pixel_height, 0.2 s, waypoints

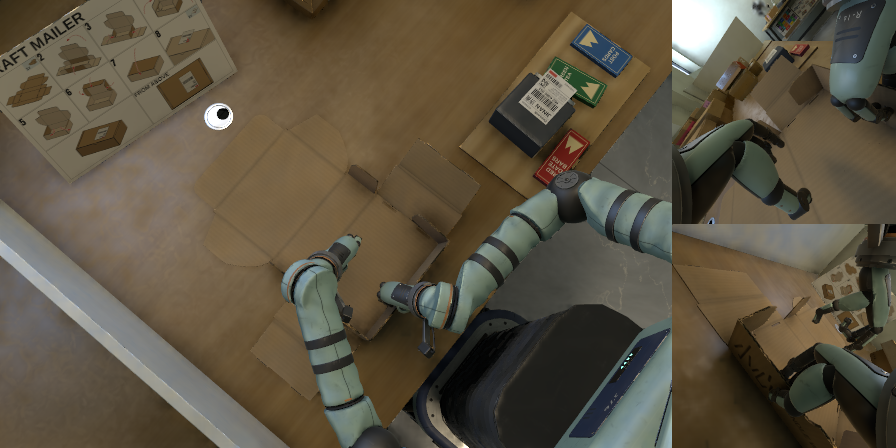R 118 1377 146, 6 100 -5, -86 8 50, 0, tips 14 30 103, 18 40 102, 3 39 103. L 20 1332 226, -4 100 3, -56 0 -83, 42, tips 13 -3 101, 13 -79 105, 5 -36 62. Base. Camera 1422, 0 98 21, 100 0 0

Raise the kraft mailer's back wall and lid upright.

R393302039500500499500t502530484i498489493m501493496 L339260097501501502497t500498494i500503493m500500500 B500500500
